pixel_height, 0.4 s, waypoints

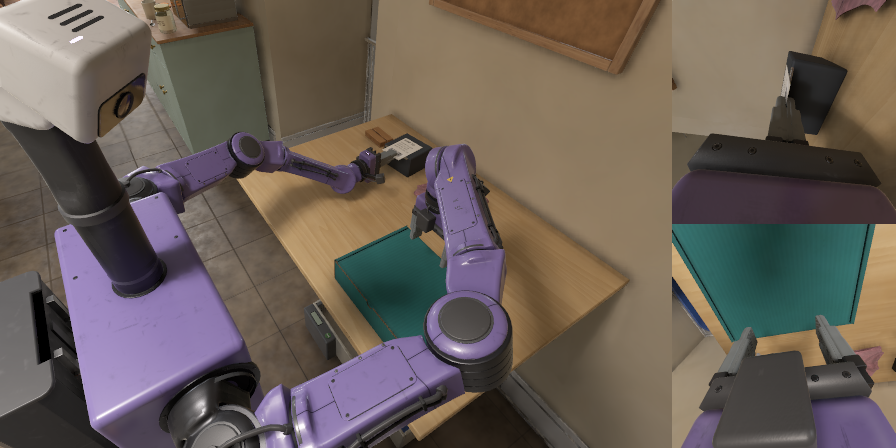R 203 618 550, 0 100 0, -53 0 85, 86. L 178 719 1039, 78 1 62, -1 100 -1, 0. Base. Camera 795, 0 71 71, 100 0 0

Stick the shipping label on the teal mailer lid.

R430245177 L388150095492500510499 B500500500
